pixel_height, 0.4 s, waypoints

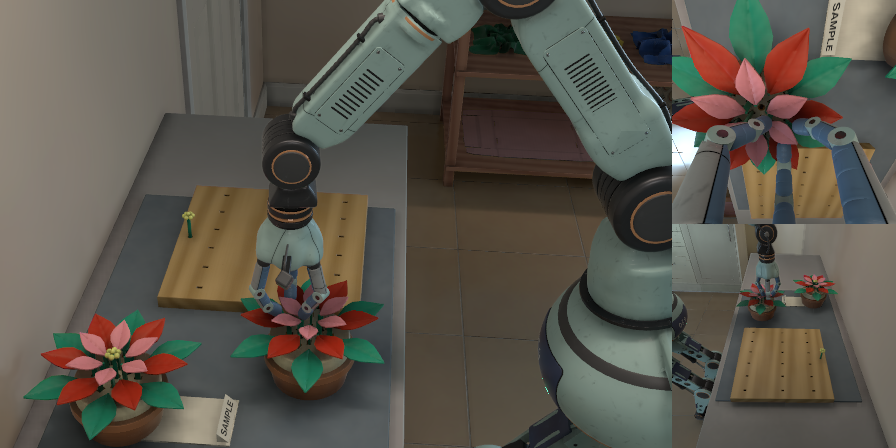R -48 847 979, -2 100 1, -85 -2 53, 26, tips 0 -24 149, 16 10 147, -16 10 146. Base. Camera 976, 1 59 81, 100 -2 0

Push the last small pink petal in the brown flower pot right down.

R288303125500500500511t500494500i506503500m494503501 B500500500
